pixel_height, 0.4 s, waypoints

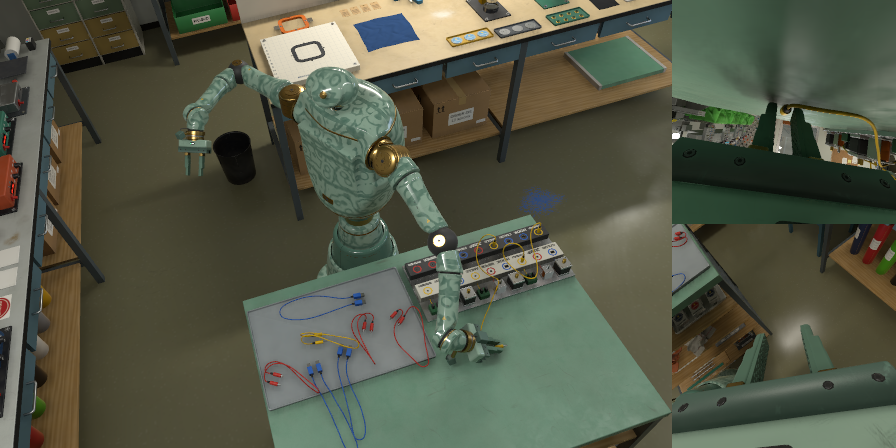R -658 1397 1452, -12 71 -70, -98 1 18, 40. L 360 1625 812, 81 57 13, -16 0 99, 18. Base. Camera 1640, -7 77 64, 100 9 0

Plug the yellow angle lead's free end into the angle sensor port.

R194172243 L496345014500500500482 B500500500
